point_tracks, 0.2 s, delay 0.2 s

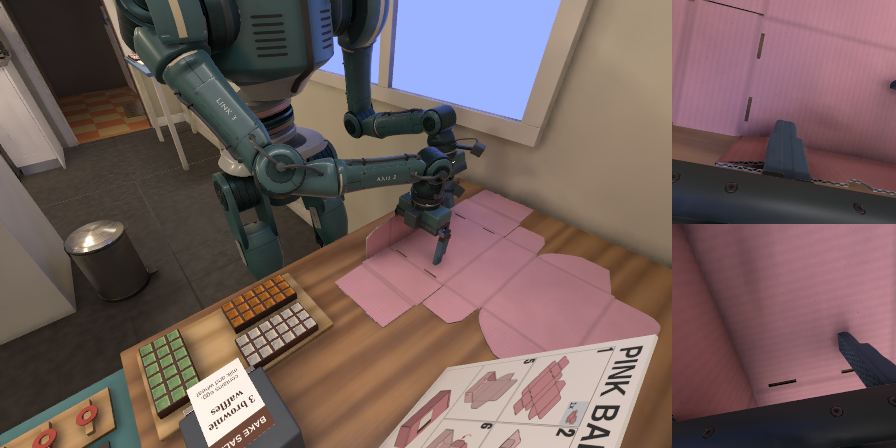R 193 51 749, 1 79 61, 61 48 -63, 110. L 291 -55 809, 24 90 35, -79 39 -47, 0. Base. Camera 514, -3 -80 -60
0: (424.1, 202.3, 0.676)
1: (395.9, 230.9, 0.790)
2: (438.2, 259.2, 0.708)
10: (442.3, 156.2, 0.767)
11: (445.6, 203.2, 0.805)
12: (450.4, 200.4, 0.814)
base: (0.000, 0.000, 0.000)

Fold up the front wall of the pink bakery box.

0: (424.9, 210.0, 0.680)
1: (394.3, 234.7, 0.795)
2: (435.4, 265.8, 0.718)
10: (464.0, 161.2, 0.745)
11: (457.2, 211.9, 0.781)
12: (472.2, 202.6, 0.811)
